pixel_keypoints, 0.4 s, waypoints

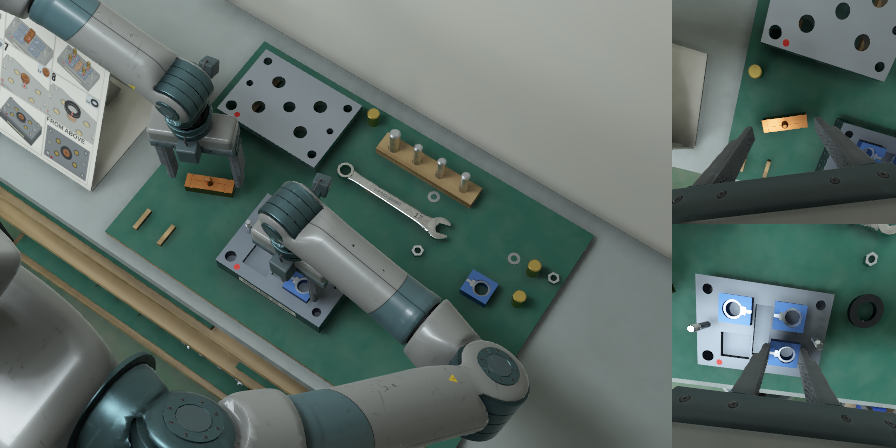R -53 91 1712, 2 40 91, 82 52 -25, 45. L -209 -82 1781, 2 40 92, 99 15 -9, 98. Base. Camera 1658, -3 -40 -92

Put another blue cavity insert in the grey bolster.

R461540496444562497486604495 L360370500406432500335415500 B500500500
